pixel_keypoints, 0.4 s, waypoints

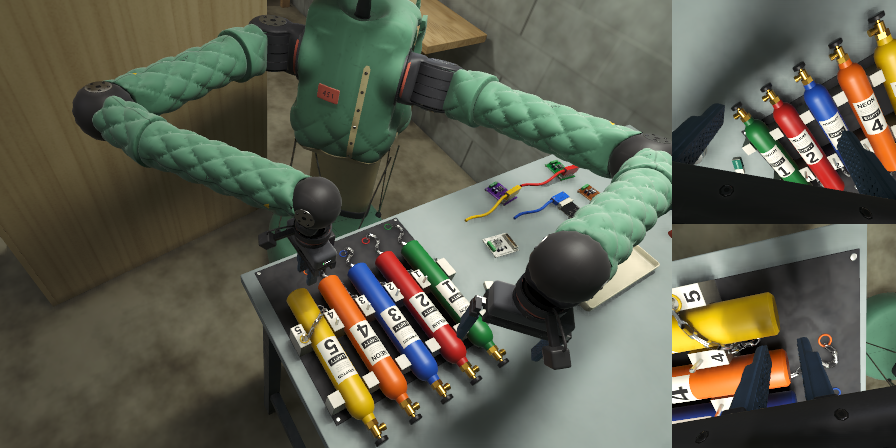R -59 99 886, -12 65 75, -53 -68 50, 27. L 260 186 689, -12 64 76, -96 -27 8, 110. Camera 832, 12 -64 -76

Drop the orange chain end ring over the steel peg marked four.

R475491563477556559466533557 L696616500621655500702691500
